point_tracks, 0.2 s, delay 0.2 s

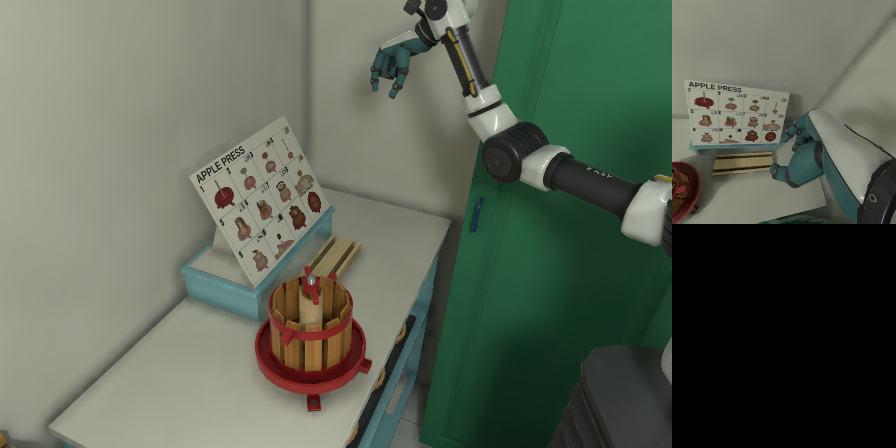R 107 -299 1114, -26 90 35, -63 -44 65, 23, tips 15 21 124, 16 73 125, 6 43 75, -10 40 66, -22 39 60. Base. Camera 1727, 3 -84 -55
0: (400.2, 31.7, 1.072)
1: (390.3, 90.3, 1.100)
2: (377.0, 85.2, 1.128)
3: (0.015, 0.021, 0.124)
4: (0.016, 0.073, 0.125)
5: (0.006, 0.043, 0.075)
6: (-0.010, 0.040, 0.066)
7: (-0.022, 0.039, 0.060)
base: (0.000, 0.000, 0.000)

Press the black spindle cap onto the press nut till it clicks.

0: (406.9, 16.0, 1.084)
1: (395.5, 74.1, 1.112)
2: (382.5, 69.3, 1.140)
3: (0.015, 0.020, 0.125)
4: (0.015, 0.073, 0.125)
5: (0.006, 0.044, 0.074)
6: (-0.009, 0.040, 0.066)
7: (-0.021, 0.040, 0.060)
